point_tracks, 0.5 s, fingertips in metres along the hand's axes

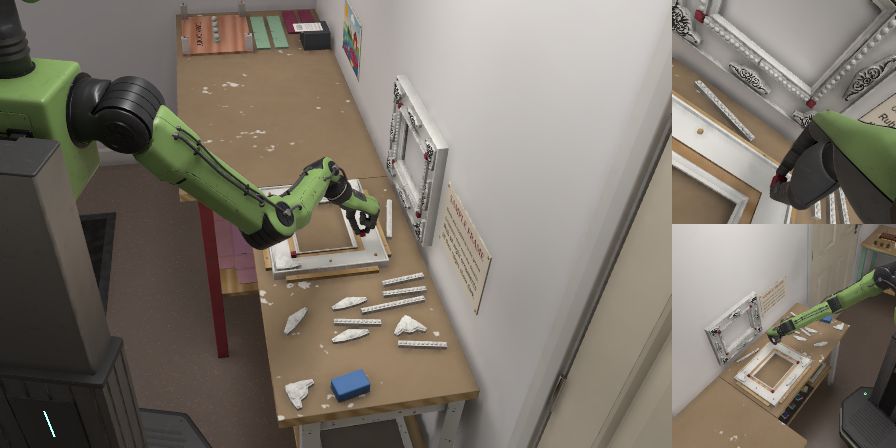R 69 14 1674, 2 78 62, 98 -13 13, 3, tips 15 34 125, 16 58 126, 7 45 63, -10 43 56. Base. Camera 1171, 3 -77 -64
0: (362.1, 190.4, 1.600)
1: (357.6, 229.0, 1.673)
2: (366.2, 227.8, 1.676)
3 thumb: (0.015, 0.034, 0.125)
4 index: (0.016, 0.058, 0.126)
5 middle: (0.007, 0.045, 0.063)
6 ring: (-0.010, 0.043, 0.056)
base: (0.000, 0.000, 0.000)

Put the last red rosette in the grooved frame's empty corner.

0: (363.7, 190.9, 1.599)
1: (359.5, 229.3, 1.672)
2: (367.1, 228.3, 1.675)
3 thumb: (0.017, 0.045, 0.122)
4 index: (0.018, 0.047, 0.122)
base: (-0.001, 0.000, -0.002)
